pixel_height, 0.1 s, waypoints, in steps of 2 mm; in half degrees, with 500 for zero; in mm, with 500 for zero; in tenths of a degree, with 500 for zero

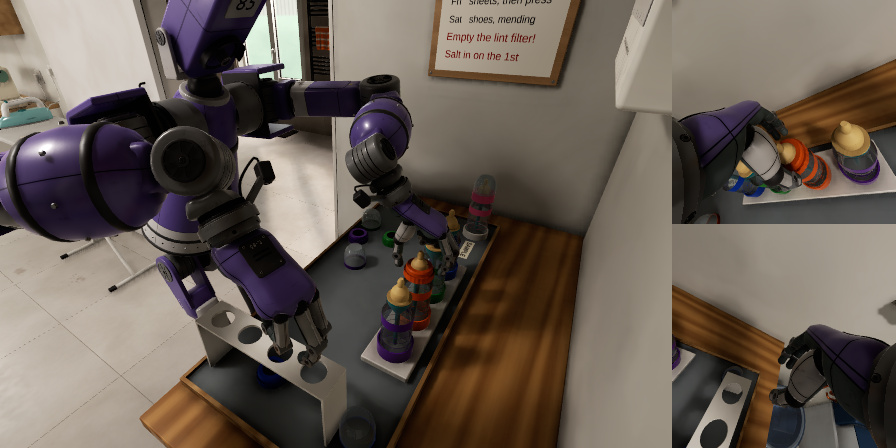R -60 335 288, 1 100 0, 74 0 -68, 42, tips 15 18 124, 24 75 125, 7 75 125, -10 40 66. L 151 427 535, 0 100 -1, -96 0 28, 64, tips 15 -7 124, 24 -86 125, 6 -87 126, -10 -40 66. Base. Camera 1477, -1 53 85, 100 2 0

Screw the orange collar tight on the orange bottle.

R292335571501500499500t500500500i500500500m500500500r500500499 L419263525501427501501t500500500i500500500m500500500r500500499 B500500500
